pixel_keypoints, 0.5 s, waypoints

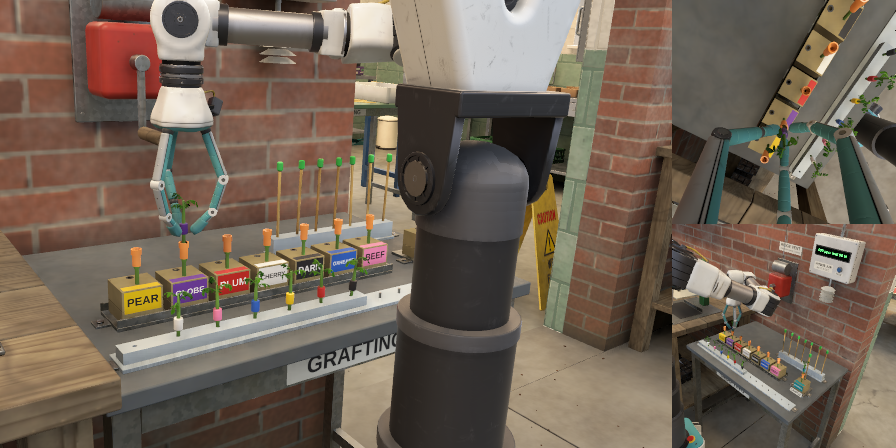R -225 4 952, -5 96 26, 60 24 -76, 16, tips 0 -13 198, 14 8 199, -12 8 199. Camera 401, 5 -96 -27

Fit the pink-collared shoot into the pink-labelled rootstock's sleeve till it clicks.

R331384454325504462339517450t500493501i504502501m495503501
